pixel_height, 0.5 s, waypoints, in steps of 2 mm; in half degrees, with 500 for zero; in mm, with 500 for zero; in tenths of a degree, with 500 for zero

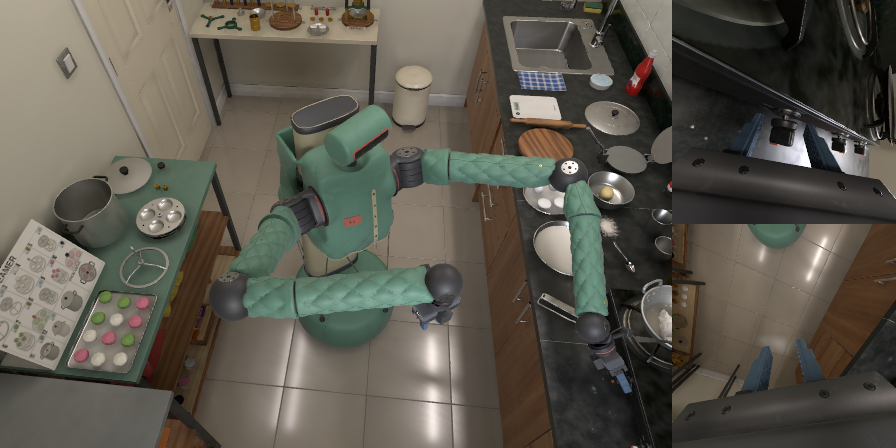R 228 1139 529, 0 100 0, 88 -1 48, 34. L 829 1414 456, 50 66 -55, -9 -60 -80, 57. Base. Camera 2274, -2 80 60, 100 2 0

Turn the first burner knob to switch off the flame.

R430320567 L620381430503500500443 B500500500
